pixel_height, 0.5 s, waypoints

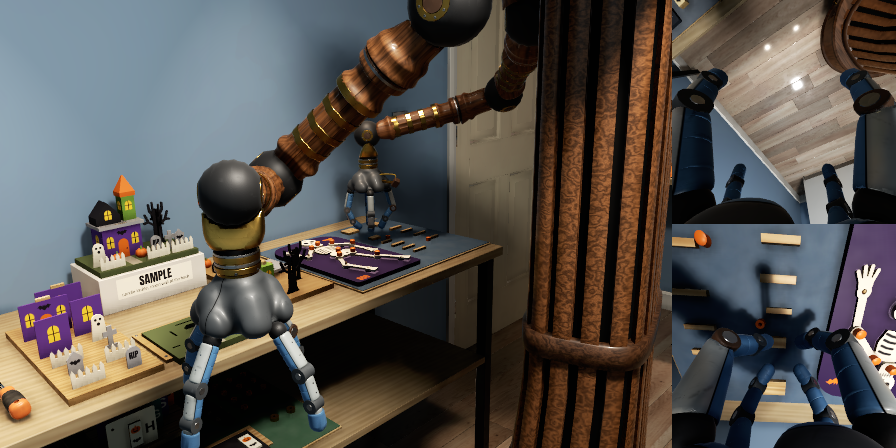R 87 497 1847, 0 100 0, -100 0 -1, 49, tips 0 -34 179, 35 0 179, 0 34 179, -34 0 178. L -135 432 730, 0 100 0, 53 0 85, 195, tips 0 110 179, 110 0 179, 0 -110 179, -110 0 179. Base. Camera 559, -1 26 97, 100 4 0

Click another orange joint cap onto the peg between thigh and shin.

R369229042500500500501t500501499i500500500m500500500r500500500 L249395127501500500500 B499500500
